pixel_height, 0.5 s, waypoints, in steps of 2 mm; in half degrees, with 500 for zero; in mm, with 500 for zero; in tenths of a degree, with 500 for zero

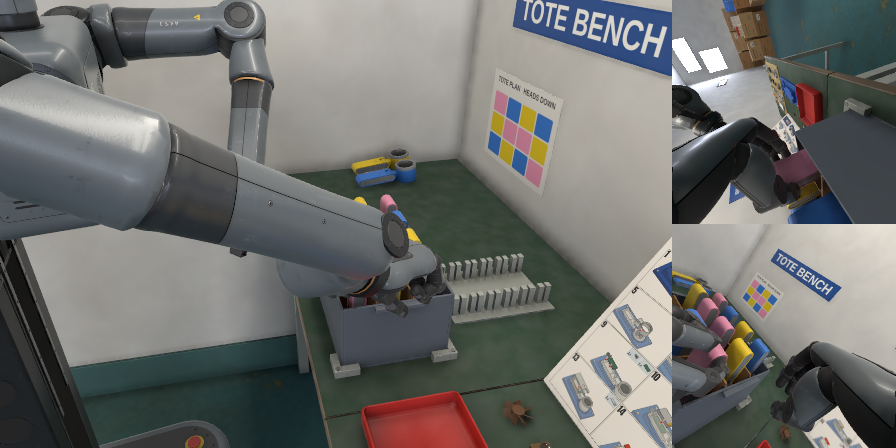R 100 439 551, 27 94 22, 74 -35 58, 18, tips 17 29 123, 25 64 124, 6 64 124, -13 41 66. L 18 458 639, 89 41 18, -19 -3 98, 34, tips 17 -21 124, 26 -72 125, 6 -71 124, -14 -43 56. Base. Camera 1403, 0 50 87, 100 1 0

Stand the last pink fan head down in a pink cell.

R409298482500500500499t500500500i500500500m500500500r500500499 L348272472500500500502t500502500i500498500m500498500r500501500 B500500500
